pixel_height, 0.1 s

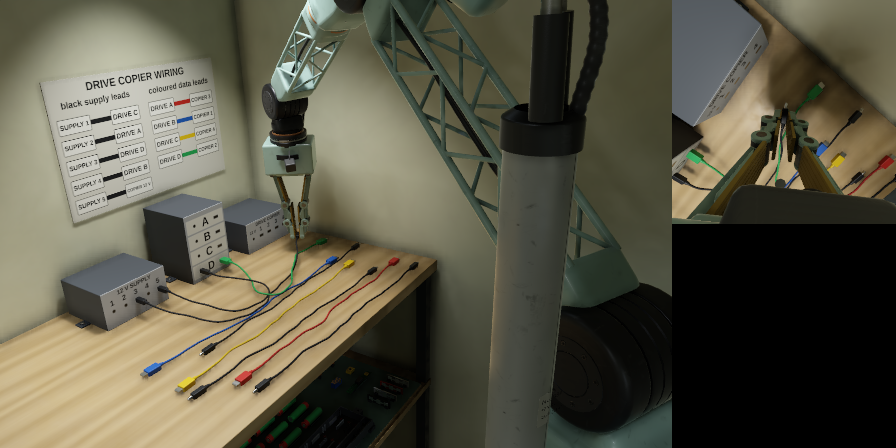R -128 547 1357, 1 100 8, 100 0 -7, 10. Base. Camera 613, -2 37 93, 100 5 0

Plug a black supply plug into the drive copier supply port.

R292227072499468500490 B500500500
